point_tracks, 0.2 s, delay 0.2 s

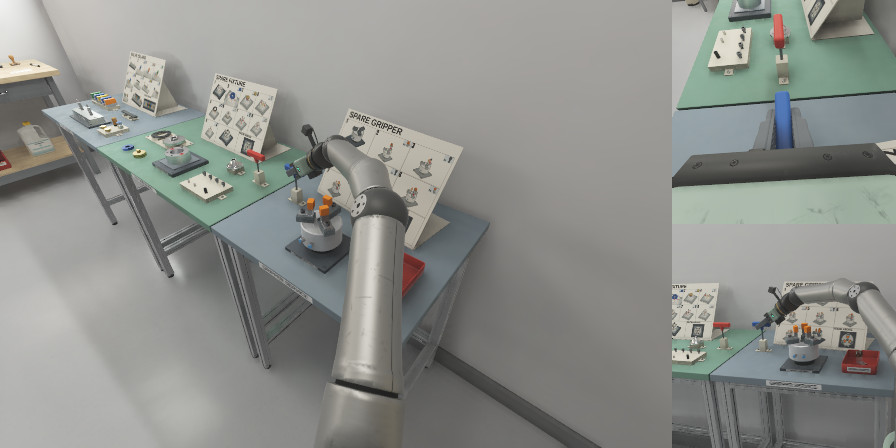R -139 -170 1024, -63 13 77, 64 -47 61, 17. Camera 606, 0 -79 -61
0: (313.4, 159.7, 0.932)
1: (287.7, 172.5, 1.012)
2: (296.1, 168.2, 1.035)

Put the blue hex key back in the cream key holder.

0: (313.5, 162.0, 0.937)
1: (285.2, 176.0, 1.010)
2: (298.8, 168.9, 1.047)
